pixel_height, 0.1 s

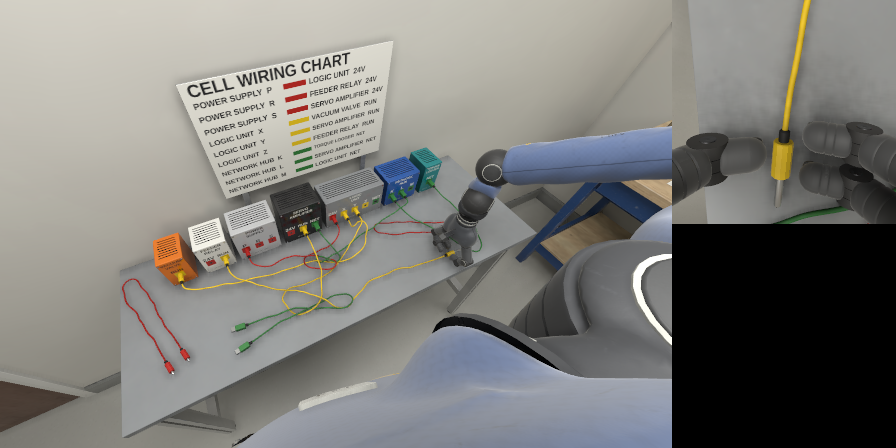R 373 816 514, 1 100 0, -41 1 91, 22, tips 0 -23 159, 15 21 160, -15 22 160. Base. Head -26 52. Camera 829, 0 79 62, 100 0 0

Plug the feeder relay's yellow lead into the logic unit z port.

R446254004500500500501t500500500i500500500m500500500 B500500500 E500500
